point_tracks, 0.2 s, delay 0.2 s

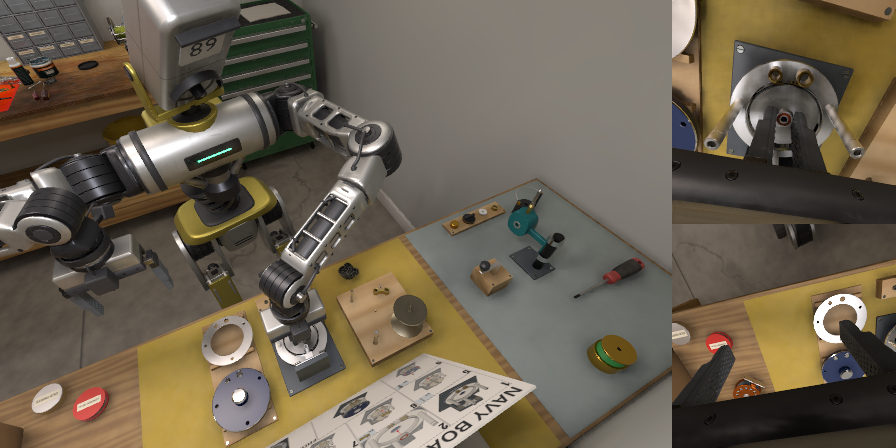R -367 128 585, 5 66 75, 90 -35 25, 110. L -74 234 674, 5 66 75, 90 -35 25, 17. Base. Camera 692, -5 -66 -75
0: (92.1, 254.7, 0.496)
1: (93.2, 308.7, 0.569)
2: (169.4, 279.7, 0.602)
10: (291.1, 308.5, 0.584)
11: (307.7, 331.4, 0.679)
12: (291.3, 339.0, 0.669)
base: (0.000, 0.000, 0.000)

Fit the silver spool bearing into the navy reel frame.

0: (92.1, 254.6, 0.496)
1: (93.1, 308.7, 0.569)
2: (169.4, 279.7, 0.602)
10: (291.1, 308.4, 0.584)
11: (311.1, 329.8, 0.680)
12: (287.9, 340.5, 0.668)
